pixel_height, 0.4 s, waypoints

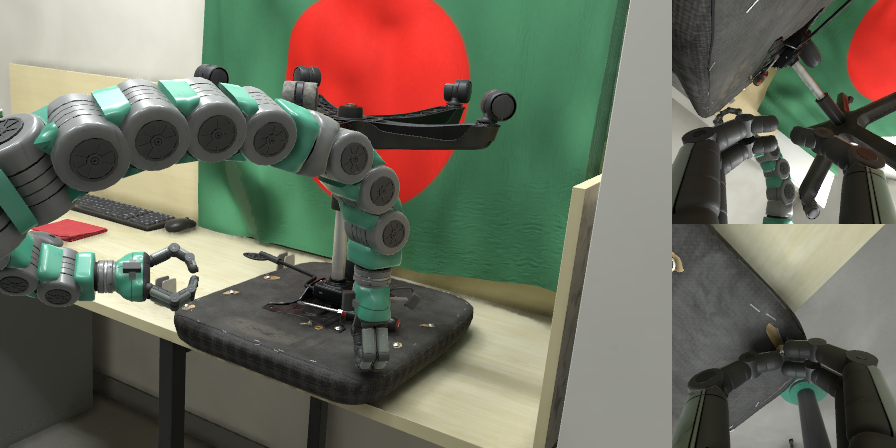R 85 521 1107, 0 100 0, 25 0 -97, 0, tips 0 -10 128, 12 8 129, -12 4 129. L -223 439 1271, 98 -1 22, -16 -70 70, 11, tips 0 15 130, 12 -13 131, -12 -14 131. Camera 591, 2 25 97, 100 -7 0

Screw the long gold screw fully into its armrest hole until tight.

R363366067500574500501m500500500 L197275152500500500499t500500500i500500500m500500500
